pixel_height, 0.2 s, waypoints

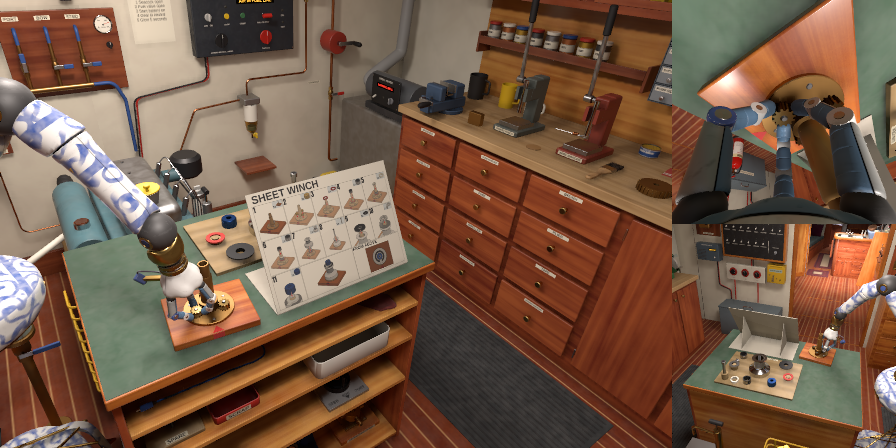R -301 746 807, 13 97 19, 52 -23 82, 22, tips 0 -19 145, 16 9 146, -17 9 146. Base. Camera 793, 2 53 85, 100 -3 0

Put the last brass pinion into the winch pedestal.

R195309047500500500502t500500500i501501500m499501500 B500500500
